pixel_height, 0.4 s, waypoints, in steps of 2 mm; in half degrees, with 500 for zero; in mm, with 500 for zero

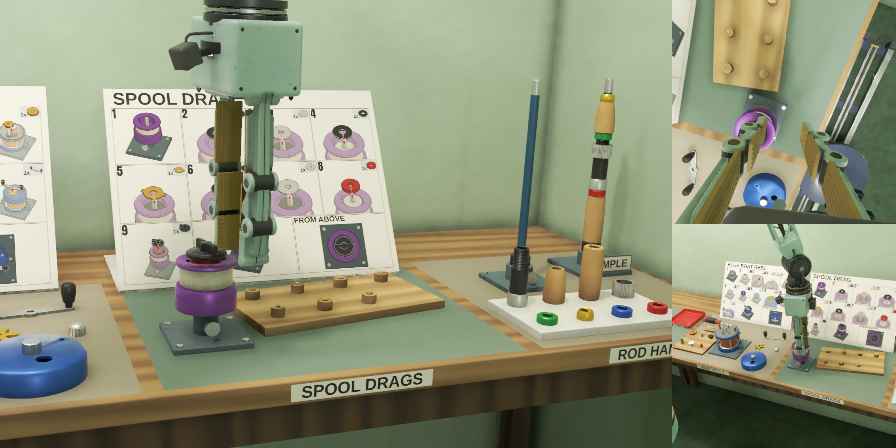R -98 254 981, -1 100 1, 51 1 -86, 55. Camera 1170, 1 23 97, 100 -4 0

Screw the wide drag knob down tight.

R200238458499500499499
